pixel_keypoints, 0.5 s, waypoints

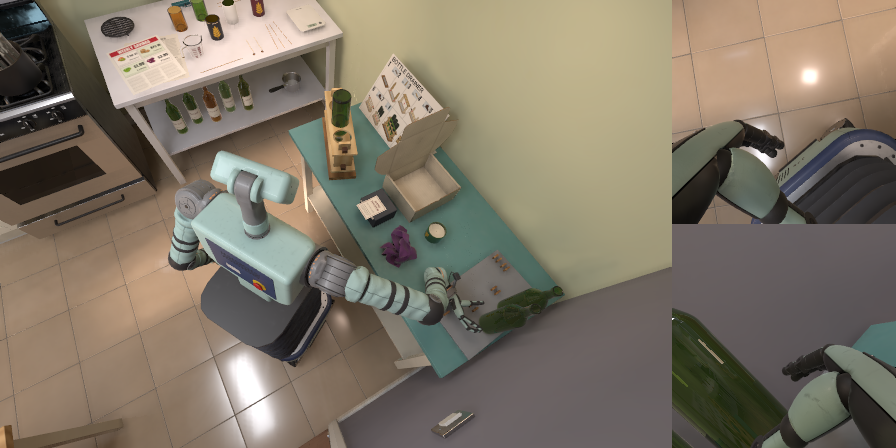R 518 331 1153, 96 28 -8, -29 86 -42, 81, tips 13 -11 103, 18 86 105, 4 90 105. L -476 218 1614, 71 53 47, 56 -3 -83, 81, tips 13 10 103, 18 -89 104, 3 -90 105. Base. Camera 2036, 4 -43 -90

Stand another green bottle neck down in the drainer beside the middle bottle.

R624627493658623492656663492t500500500i500503499m500500501 L384546500t500500500i500500500m500500500 B500500500
